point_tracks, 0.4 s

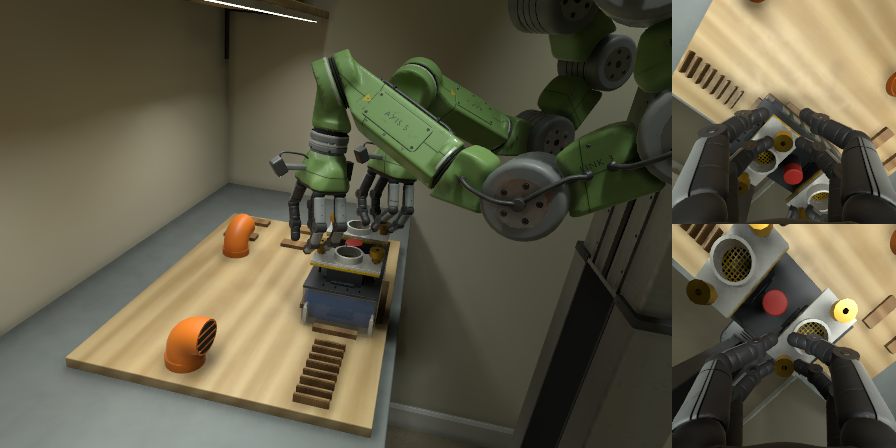R 79 -3 841, -23 93 29, -56 -37 74, 9, tips 18 -14 145, 18 12 144, -18 18 146, -18 -18 146. L -40 25 743, -18 92 34, -47 -39 80, 33, tips 19 25 147, 18 -24 146, -18 -20 145, -18 21 145. Base. Camera 473, 10 -92 -39
0: (393.9, 159.3, 0.806)
1: (381.9, 224.3, 0.830)
2: (372.0, 218.6, 0.852)
3: (0.018, -0.014, 0.145)
4: (0.018, 0.012, 0.144)
5: (-0.018, 0.018, 0.146)
6: (-0.018, -0.018, 0.146)
10: (323.1, 168.3, 0.702)
11: (304.5, 231.7, 0.764)
12: (318.0, 244.9, 0.722)
13: (0.019, 0.025, 0.147)
14: (0.018, -0.024, 0.146)
15: (-0.018, -0.020, 0.145)
16: (-0.018, 0.021, 0.145)
base: (0.000, 0.000, 0.000)

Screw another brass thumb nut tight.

0: (394.0, 159.0, 0.805)
1: (376.4, 222.4, 0.834)
2: (373.5, 216.4, 0.861)
3: (0.018, -0.016, 0.146)
4: (0.018, 0.016, 0.147)
5: (-0.018, 0.016, 0.146)
6: (-0.018, -0.016, 0.146)
10: (321.8, 170.4, 0.687)
11: (301.8, 237.4, 0.741)
12: (331.9, 244.1, 0.728)
13: (0.019, 0.024, 0.147)
15: (-0.018, -0.023, 0.146)
16: (-0.018, 0.024, 0.146)
